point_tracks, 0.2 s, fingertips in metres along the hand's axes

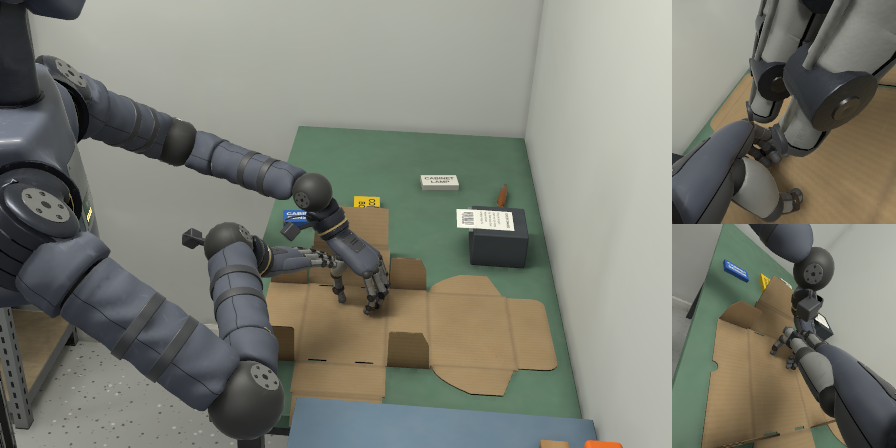R -85 128 1524, 16 80 57, 54 -56 63, 29, tips 55 104 74, 27 143 97, 4 153 102, -18 145 97, -40 123 85. L 36 145 1669, -1 86 51, -85 -27 45, 42, tips 15 -18 124, 21 -75 125, 4 -75 125, -12 -76 122, -28 -77 110. Base. Camera 1785, 2 -86 -50
0: (270.9, 242.5, 1.455)
1: (277.0, 307.0, 1.508)
2: (293.7, 289.3, 1.539)
3 thumb: (0.055, 0.104, 0.074)
4 index: (0.027, 0.143, 0.097)
5 middle: (0.004, 0.153, 0.102)
6 ring: (-0.018, 0.145, 0.097)
7 little: (-0.040, 0.123, 0.085)
10: (355.7, 246.3, 1.608)
11: (340.4, 295.7, 1.683)
12: (368.8, 306.0, 1.655)
13 thumb: (0.015, -0.018, 0.124)
14 index: (0.021, -0.075, 0.125)
15 middle: (0.004, -0.075, 0.125)
16 ring: (-0.012, -0.076, 0.122)
17 little: (-0.028, -0.077, 0.110)
base: (0.000, 0.000, 0.000)

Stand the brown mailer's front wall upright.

0: (268.5, 246.4, 1.456)
1: (278.0, 310.0, 1.510)
2: (293.1, 291.0, 1.542)
4 index: (0.027, 0.144, 0.097)
10: (354.1, 254.0, 1.620)
11: (336.2, 301.5, 1.697)
12: (367.6, 313.6, 1.666)
13 thumb: (0.013, -0.013, 0.125)
14 index: (0.021, -0.078, 0.126)
17 little: (-0.027, -0.077, 0.110)
